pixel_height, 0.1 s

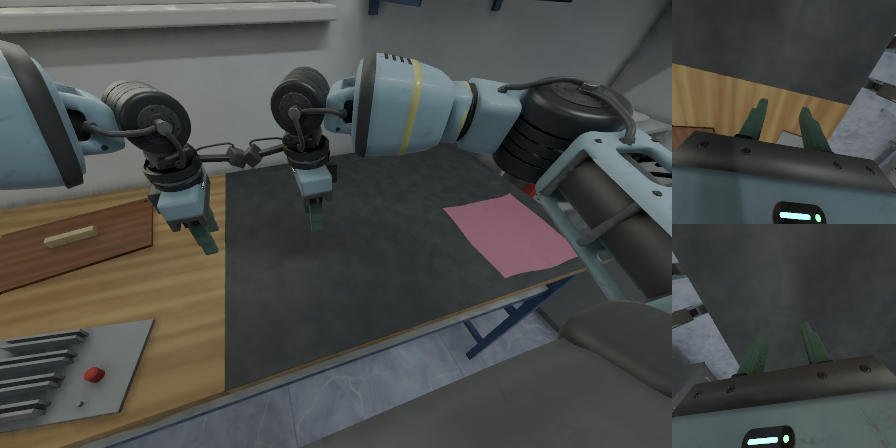R -45 324 345, 0 100 -1, -31 1 95, 45. L -223 323 290, -1 100 -1, 32 0 -95, 45. Base. Head -18 45. Camera 486, 0 71 71, 100 0 0

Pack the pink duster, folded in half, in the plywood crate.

R312215162 L210235163 B498469500
